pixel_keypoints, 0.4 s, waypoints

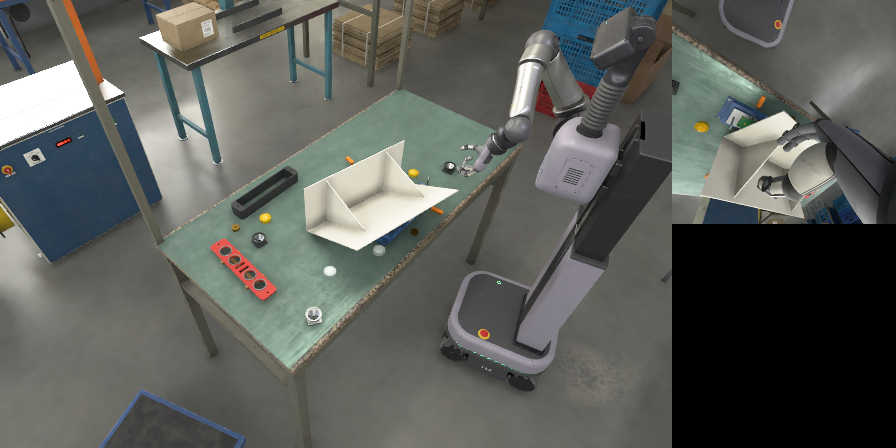R 390 -202 1355, -62 -22 75, -5 97 24, 46, tips 13 10 104, 20 69 105, 5 69 105, -8 34 55. Base. Camera 1915, 1 -68 -74

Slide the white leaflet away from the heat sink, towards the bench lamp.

R658407501625382501622419502t500500500i500500500m500500500r500500500 B545479603
